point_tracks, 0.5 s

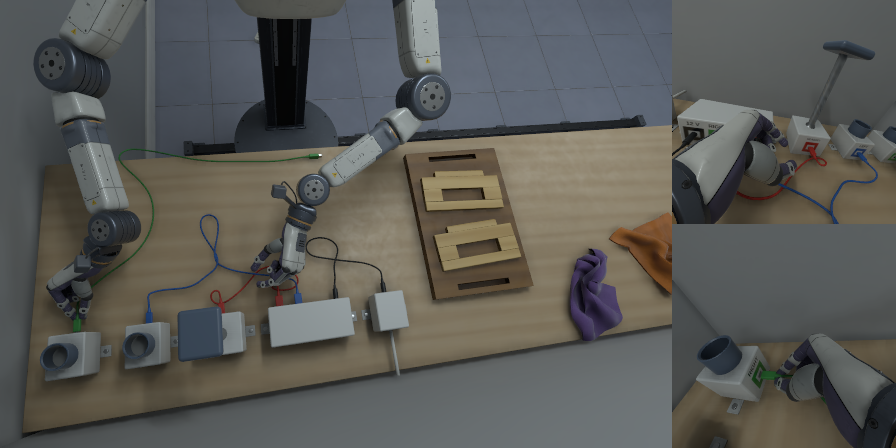R -556 194 790, -4 92 39, -99 0 -12, 0, tips 14 39 124, 17 54 126, 6 44 64, -11 43 57, -22 41 52. L -170 112 810, -79 53 32, -40 -83 39, 12, tips 15 -27 124, 15 -67 125, 6 -43 74, -10 -40 66, -22 -40 59. Base. Camera 907, 13 -29 -95
0: (63.3, 264.2, 0.744)
1: (82.0, 312.9, 0.791)
2: (72.0, 313.2, 0.789)
3: (0.014, 0.039, 0.124)
4: (0.017, 0.054, 0.126)
5: (0.006, 0.044, 0.064)
6: (-0.011, 0.043, 0.057)
7: (-0.022, 0.041, 0.052)
10: (298.9, 246.2, 0.772)
11: (255.6, 267.4, 0.816)
12: (260.2, 280.4, 0.803)
13: (0.015, -0.027, 0.124)
14: (0.015, -0.067, 0.125)
15: (0.006, -0.043, 0.074)
16: (-0.010, -0.040, 0.066)
17: (-0.022, -0.040, 0.059)
base: (0.000, 0.000, 0.000)

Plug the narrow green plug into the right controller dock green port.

0: (65.6, 269.7, 0.740)
1: (84.4, 318.4, 0.788)
2: (74.4, 318.7, 0.785)
3: (0.016, 0.048, 0.121)
4: (0.018, 0.044, 0.123)
7: (-0.021, 0.041, 0.052)
10: (299.1, 246.7, 0.772)
11: (255.8, 267.8, 0.816)
12: (260.3, 280.7, 0.804)
14: (0.015, -0.066, 0.125)
16: (-0.010, -0.040, 0.065)
